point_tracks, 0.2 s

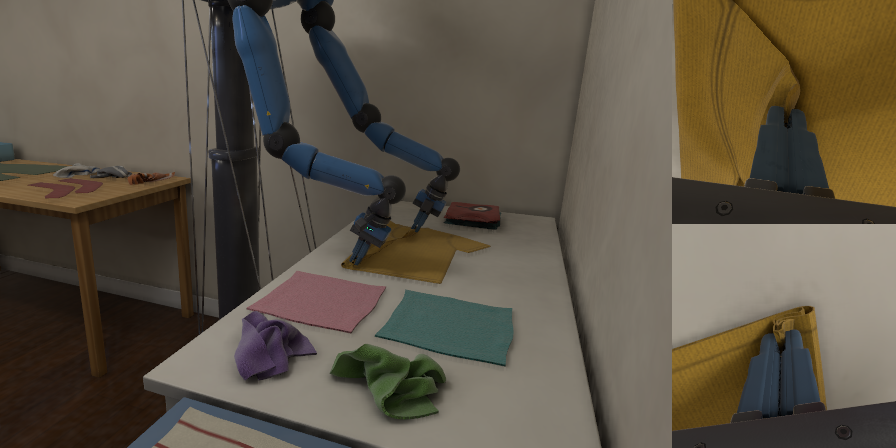R 57 97 1327, -39 83 39, -85 -49 20, 6. L 272 11 1613, -39 83 39, 85 49 -20, 4. Base. Camera 1287, 2 -96 -28
0: (373.6, 221.7, 1.280)
1: (359.3, 259.9, 1.324)
2: (351.4, 255.3, 1.329)
10: (431.9, 196.0, 1.566)
11: (418.4, 228.0, 1.610)
12: (412.2, 224.5, 1.615)
base: (0.000, 0.000, 0.000)

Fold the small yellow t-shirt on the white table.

0: (374.3, 222.8, 1.280)
1: (359.6, 260.8, 1.324)
2: (351.4, 255.7, 1.330)
10: (432.4, 198.6, 1.567)
11: (418.1, 230.2, 1.613)
12: (412.8, 227.1, 1.617)
